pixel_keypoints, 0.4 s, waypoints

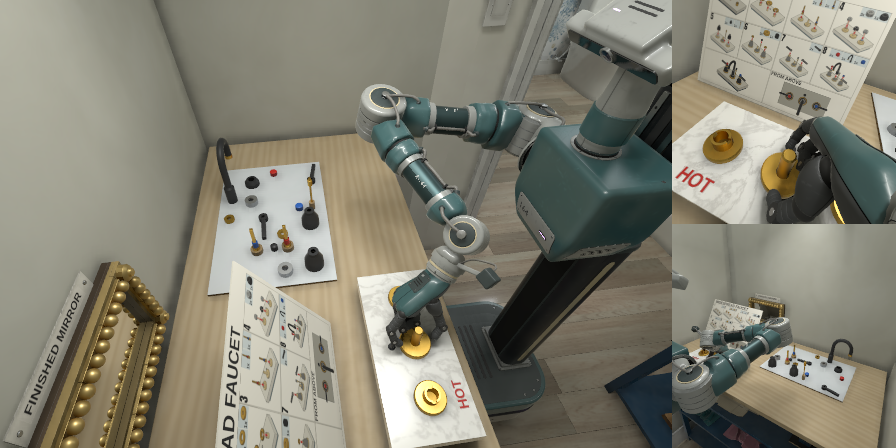R 156 223 664, 11 92 37, -98 17 -12, 37, tips 15 11 116, 15 82 117, 6 44 65, -10 42 58, -22 41 52. Base. Camera 717, -2 -67 -74

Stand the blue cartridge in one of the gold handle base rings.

R580582472597659475565669473t500498499i500501500m500500509r500499506l501498505 B500500500
